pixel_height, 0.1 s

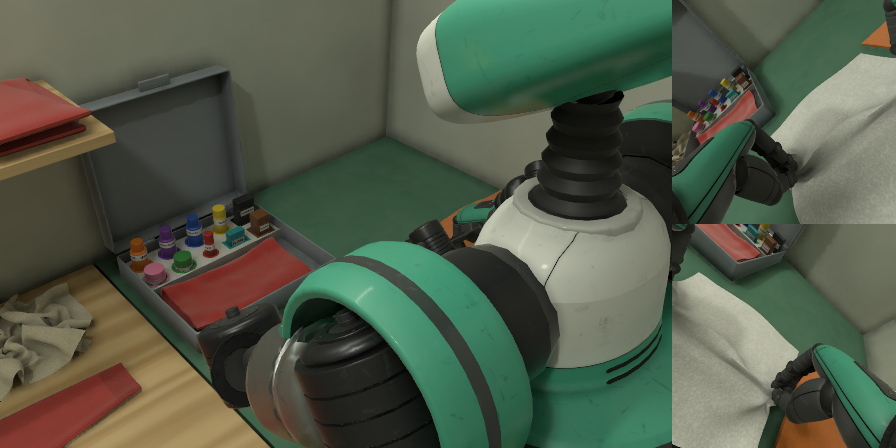R 249 755 994, 1 100 1, -72 0 69, 0, tips 20 44 122, 25 56 127, 8 49 123, -10 43 56, -22 42 51. L 88 755 861, -2 100 2, 60 2 -80, 0, tips 17 -36 123, 24 -49 125, 5 -45 123, -10 -43 56, -22 -42 51. Base. Camera 789, 0 56 83, 100 0 0

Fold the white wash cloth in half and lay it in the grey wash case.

R468257034t500527486i494477490m497489493r500500500l501499501 L386304034t503469485i494519491m499511493r500500500l500500500
